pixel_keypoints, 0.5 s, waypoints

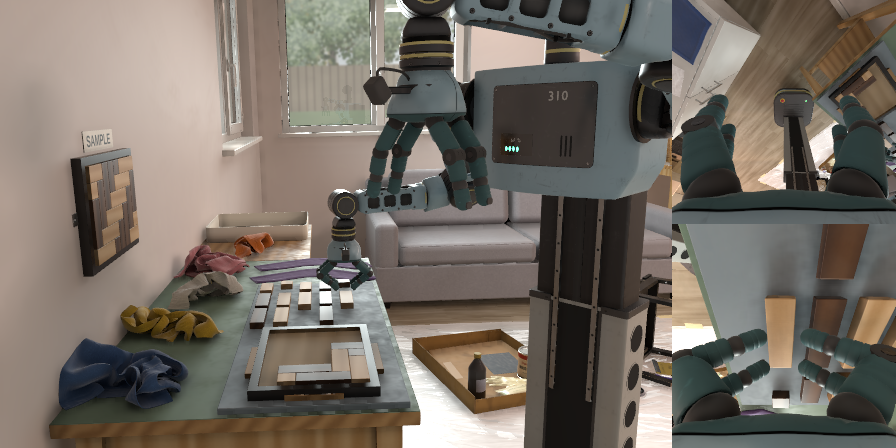R 21 168 1444, 2 98 19, -100 3 -5, 28, tips 19 -22 108, 19 22 108, -19 22 109, -19 -22 109. L 103 -39 666, 3 98 20, -66 -13 74, 112, tips 19 66 131, 19 -66 131, -19 -66 131, -19 66 131. Camera 491, -2 -98 -20

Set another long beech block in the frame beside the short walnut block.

R509545504517613505501614506t500501500i500500500m500500500r500500500 L588289500546441500636456500
